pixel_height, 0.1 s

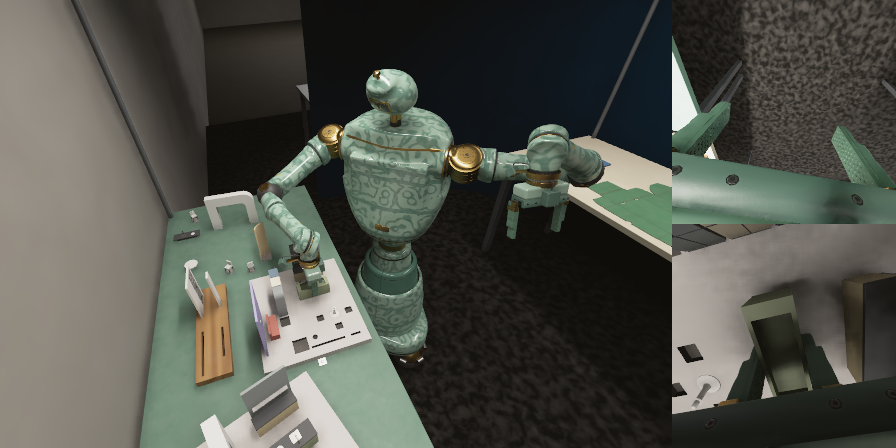R -117 863 752, 1 100 0, -31 0 95, 38. L 471 541 638, 5 97 -25, 99 0 17, 110. Base. Camera 908, -3 62 79, 100 5 0

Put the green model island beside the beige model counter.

R312287041500500500490 L533229367 B500500500
